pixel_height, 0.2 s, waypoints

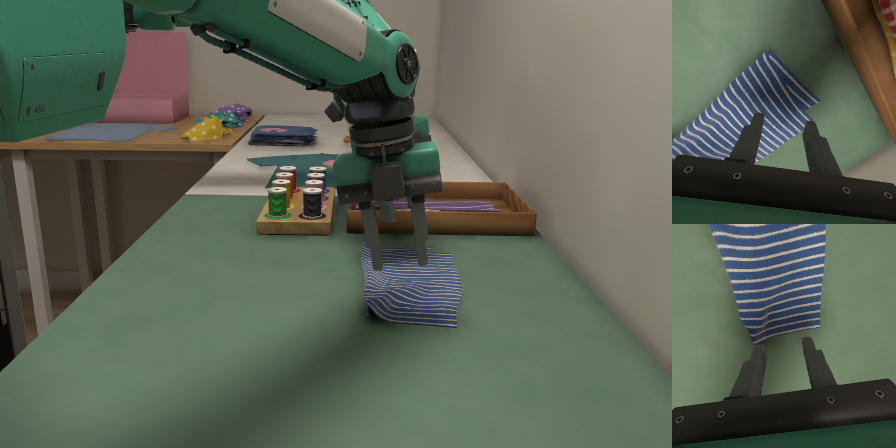R 73 242 666, 16 99 -2, 98 -16 -10, 40. L 96 242 870, 18 98 7, 75 -19 63, 43. Base. Camera 321, 0 29 96, 100 -1 0

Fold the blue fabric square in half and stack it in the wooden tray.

R403256078501501504500 L406207078498488503500 B500500500
